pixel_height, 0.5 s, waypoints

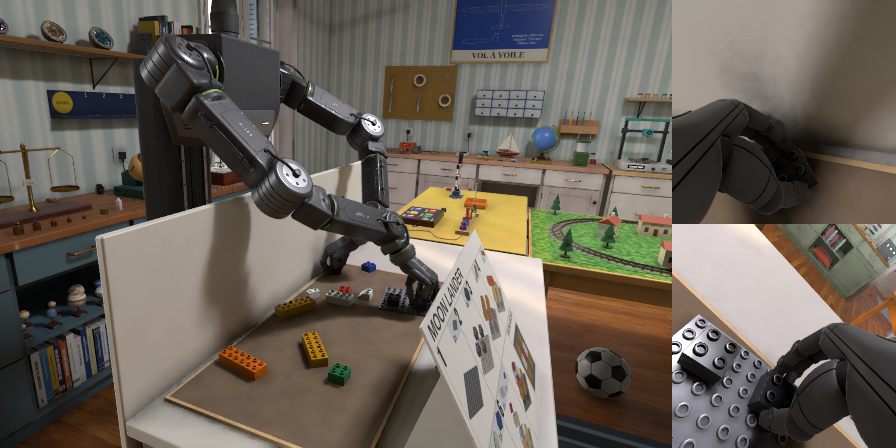R 223 450 932, 0 100 0, 94 0 -34, 26, tips 11 17 104, 19 55 105, 6 56 105, -9 36 47, -18 35 43. L 9 453 1153, -9 95 28, 95 0 32, 26, tips 12 -19 104, 19 -57 105, 5 -57 105, -9 -35 47, -18 -35 43. Base. Camera 481, 1 27 96, 100 -3 0

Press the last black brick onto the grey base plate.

R421298039500500500510t500495500i500507500m499507500r500500501l501499501 L344255068499493500485t502472490i498514496m500513495r500500500l501501501 B500500500
